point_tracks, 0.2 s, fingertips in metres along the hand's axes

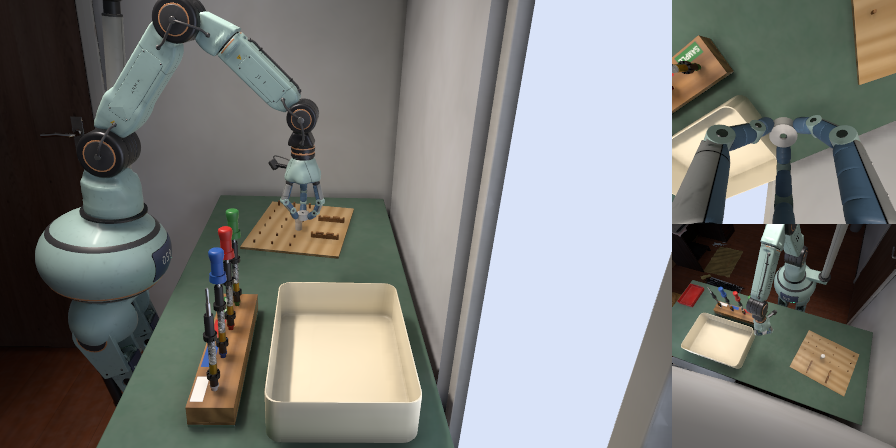R -85 -30 1363, -3 91 41, 85 -19 48, 27, tips 0 -21 146, 18 10 146, -19 11 146. Base. Camera 776, 3 -91 -41
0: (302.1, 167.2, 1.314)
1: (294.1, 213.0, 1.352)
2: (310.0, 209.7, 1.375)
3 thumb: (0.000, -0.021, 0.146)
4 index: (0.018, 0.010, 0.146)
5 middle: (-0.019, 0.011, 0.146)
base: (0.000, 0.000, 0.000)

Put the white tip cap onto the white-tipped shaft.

0: (299.4, 165.0, 1.262)
1: (293.6, 212.2, 1.303)
2: (304.9, 210.0, 1.319)
3 thumb: (0.000, -0.014, 0.143)
4 index: (0.007, 0.004, 0.141)
5 middle: (-0.009, 0.004, 0.141)
